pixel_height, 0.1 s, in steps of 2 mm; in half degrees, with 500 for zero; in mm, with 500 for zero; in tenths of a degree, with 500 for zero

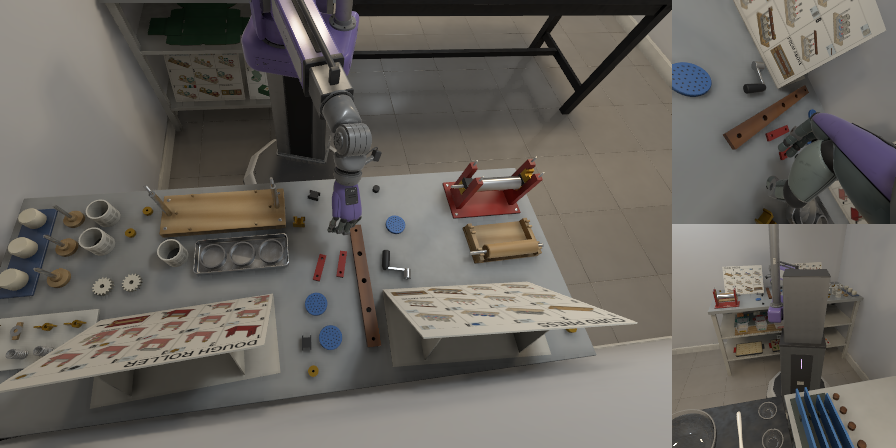R 61 747 377, -30 95 8, 31 18 -93, 38, tips 15 21 122, 21 74 123, 4 74 123, -13 75 120, -28 76 107. Base. Camera 1705, 6 90 43, 100 -7 0

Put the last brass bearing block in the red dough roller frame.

R315214475495517505501t500500500r500500500l500500500 B500500500
